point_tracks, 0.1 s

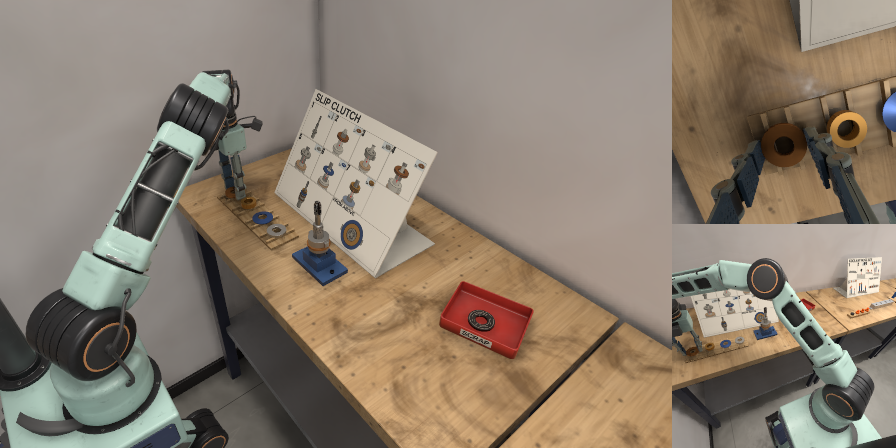R -273 -100 1244, 0 79 61, 62 48 -62, 51. Base. Camera 722, 0 -79 -61
0: (226.9, 145.7, 1.170)
1: (227.1, 180.0, 1.266)
2: (239.7, 191.4, 1.222)
base: (0.000, 0.000, 0.000)

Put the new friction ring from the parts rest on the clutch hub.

0: (226.2, 139.5, 1.159)
1: (227.2, 175.3, 1.251)
2: (238.3, 185.1, 1.213)
base: (0.000, 0.000, -0.001)
